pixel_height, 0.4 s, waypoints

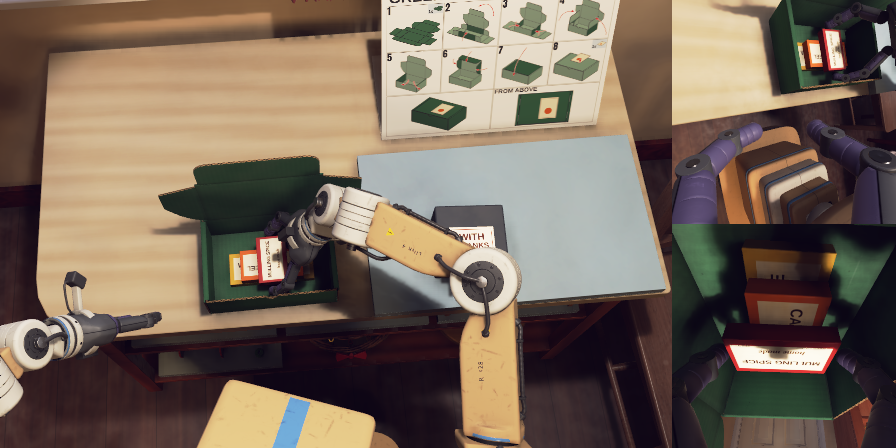R -102 1338 466, -50 87 -5, 10 0 -99, 93, tips 0 -55 146, 0 54 146. L -297 1219 327, 45 81 38, 88 -47 -4, 38, tips 0 28 146, 0 -27 146. Base. Camera 1389, 1 93 37, 100 -1 0

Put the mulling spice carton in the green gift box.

R270253081500500500501t500500500i500501500 L154265235468461456501t500500500i500499501 B500500500
